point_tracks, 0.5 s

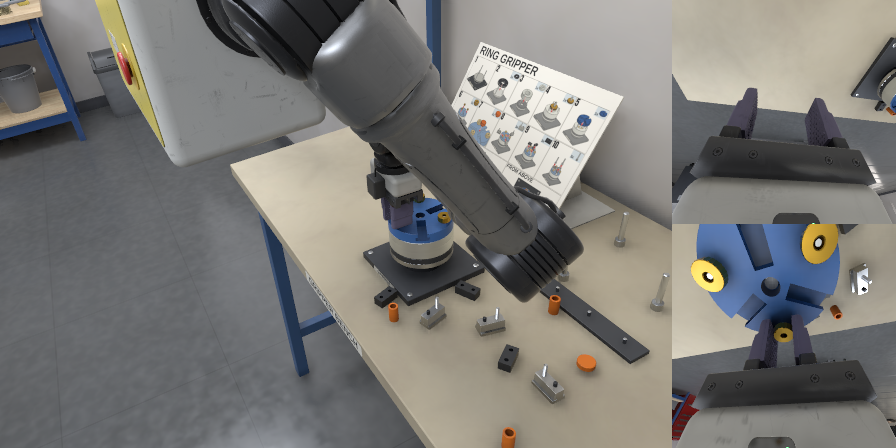R 110 -15 975, 11 81 57, 38 50 -78, 22. L 16 -272 1195, 12 81 58, 41 49 -77, 60. Base. Camera 698, -11 -81 -58
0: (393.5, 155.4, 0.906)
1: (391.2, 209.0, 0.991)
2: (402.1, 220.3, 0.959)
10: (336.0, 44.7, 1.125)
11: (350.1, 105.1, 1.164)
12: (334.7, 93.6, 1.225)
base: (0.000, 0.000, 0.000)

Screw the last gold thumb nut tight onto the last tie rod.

0: (394.5, 156.4, 0.907)
1: (401.0, 212.5, 0.982)
2: (394.5, 218.0, 0.971)
10: (336.2, 44.5, 1.126)
11: (350.4, 104.9, 1.164)
12: (335.0, 93.4, 1.226)
